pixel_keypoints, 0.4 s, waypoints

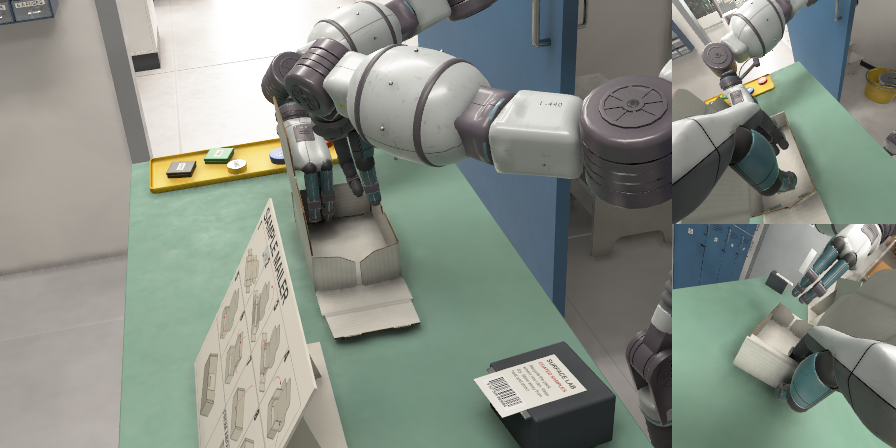R -27 -26 1624, 11 92 38, 16 36 -92, 4, tips 22 47 151, 30 71 154, 6 72 153. L 52 -59 1424, 32 87 38, 18 34 -92, 41, tips 21 -27 154, 29 -89 155, 6 -88 155. Base. Camera 1675, -9 -86 -50

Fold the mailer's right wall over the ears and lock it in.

R476383500483474498484479502t504526489i499479490m500490496 L511325524528437517526424515t500498500i500503500m500501500 B500500500
